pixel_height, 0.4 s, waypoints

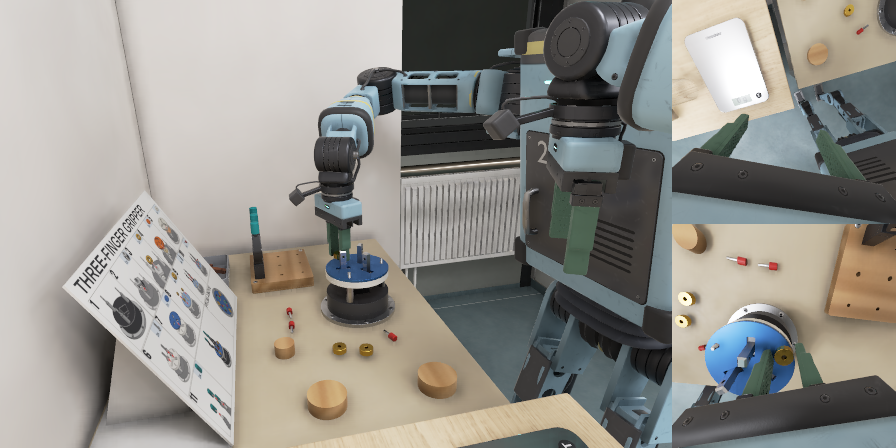R -7 363 851, 0 100 0, -52 0 85, 32. L 251 192 453, 0 100 0, 30 0 95, 94. Base. Camera 473, -1 33 94, 100 4 0

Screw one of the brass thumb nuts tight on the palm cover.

R338252111500538500484 L566242282
